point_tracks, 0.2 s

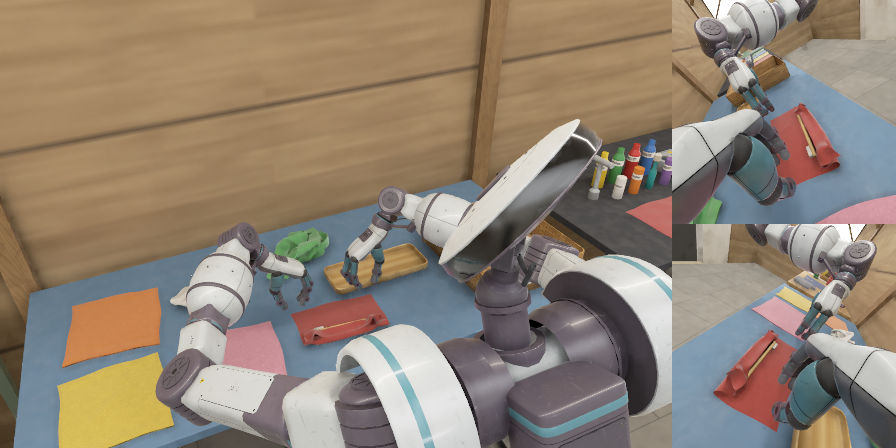R 88 166 1586, 8 88 47, -92 24 -29, 31, tips 22 32 153, 30 83 155, 6 83 154. L -122 219 1518, 8 88 48, -92 25 -30, 31, tips 21 -32 153, 30 -83 154, 6 -84 155. Base. Camera 1898, -4 -84 -55
0: (362.6, 244.3, 1.529)
1: (372.5, 276.8, 1.593)
2: (357.0, 281.4, 1.578)
3: (0.022, 0.032, 0.153)
4: (0.030, 0.083, 0.155)
5: (0.006, 0.083, 0.154)
10: (286.7, 264.9, 1.461)
11: (283.4, 303.0, 1.511)
12: (300.3, 297.8, 1.526)
13: (0.021, -0.032, 0.153)
14: (0.030, -0.083, 0.154)
15: (0.006, -0.084, 0.155)
base: (0.000, 0.000, 0.000)

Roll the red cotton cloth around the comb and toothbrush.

0: (362.6, 244.7, 1.527)
1: (373.2, 277.0, 1.592)
2: (356.3, 282.1, 1.575)
3: (0.022, 0.029, 0.153)
4: (0.030, 0.087, 0.155)
5: (0.006, 0.087, 0.154)
10: (287.2, 265.4, 1.459)
11: (283.0, 303.7, 1.508)
12: (301.4, 298.1, 1.525)
13: (0.021, -0.029, 0.153)
14: (0.030, -0.087, 0.154)
15: (0.006, -0.087, 0.155)
